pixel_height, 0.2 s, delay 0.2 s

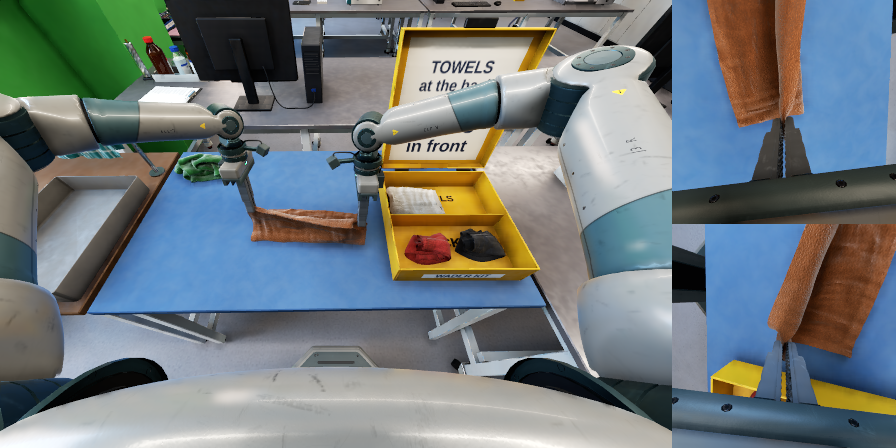R 76 537 393, 0 97 -22, 0 22 97, 6. L -269 548 455, 0 97 -22, 0 -22 -97, 4. Base. Head 0 54. Camera 658, 0 82 58, 100 0 0

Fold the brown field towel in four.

R361222125501500500498 L249207114501500500499 B500500500
